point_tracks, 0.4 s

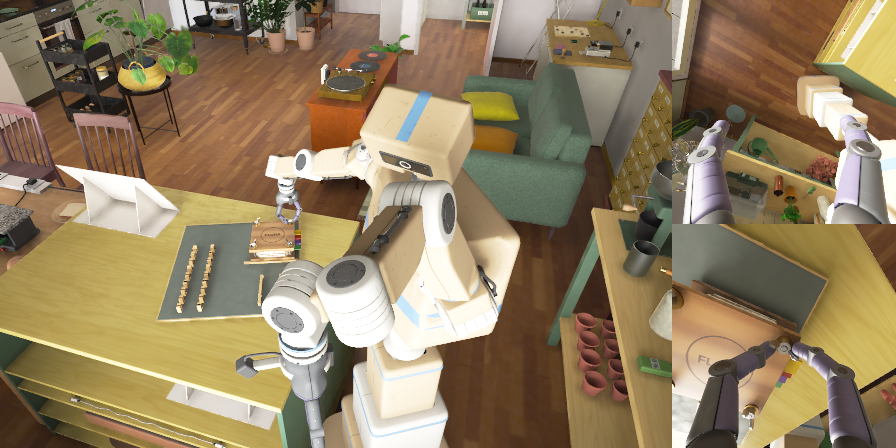R -187 -19 1855, 1 77 63, 91 -27 32, 19, tips 0 -18 146, 0 18 147. L -37 267 666, 2 78 63, -22 -61 76, 126, tips 0 75 146, 0 -74 147. Base. Camera 1241, -1 -78 -63
0: (286.5, 194.3, 1.779)
1: (284.3, 219.7, 1.849)
2: (293.3, 217.1, 1.861)
3: (0.000, -0.018, 0.146)
4: (0.000, 0.018, 0.147)
10: (304.4, 357.8, 0.590)
11: (300.9, 364.2, 0.721)
12: (319.1, 456.9, 0.610)
13: (0.000, 0.075, 0.146)
14: (0.000, -0.074, 0.147)
base: (0.000, 0.000, 0.000)

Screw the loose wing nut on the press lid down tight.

0: (286.3, 190.6, 1.770)
1: (287.1, 217.9, 1.831)
2: (290.1, 212.4, 1.859)
4: (0.000, 0.017, 0.146)
10: (304.4, 357.5, 0.591)
11: (301.0, 364.0, 0.722)
12: (319.1, 456.7, 0.611)
base: (0.000, 0.000, -0.001)
